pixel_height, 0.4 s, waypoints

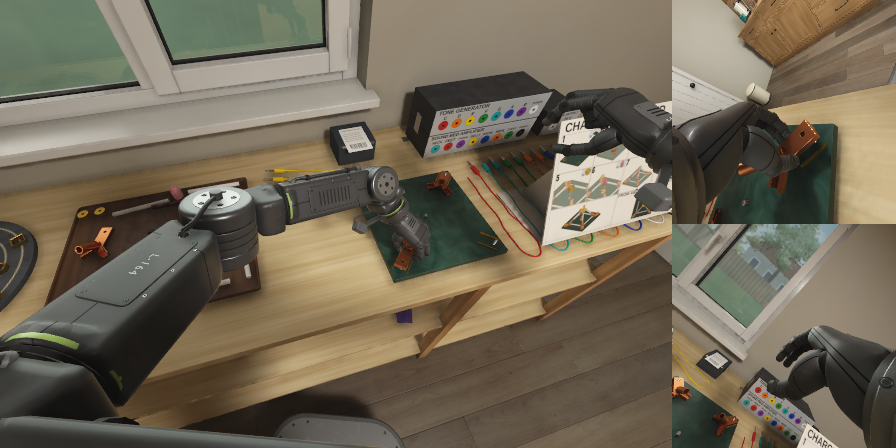R 319 253 361, -23 76 60, -27 -64 72, 28, tips 13 19 105, 20 59 105, 5 60 105, -8 34 55, -18 33 50. L 163 570 360, 7 99 10, -86 1 52, 22, tips 12 -22 104, 20 -57 105, 5 -57 106, -8 -35 47, -18 -35 43. Base. Head 4 52. Camera 624, 0 79 61, 100 0 0

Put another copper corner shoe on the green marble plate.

R557132371500500499500t500500500i500499500r500500499l500500500 L406252050501498500485t504472489i499514496m499515493r500501501l500500500 B500500500 E496499
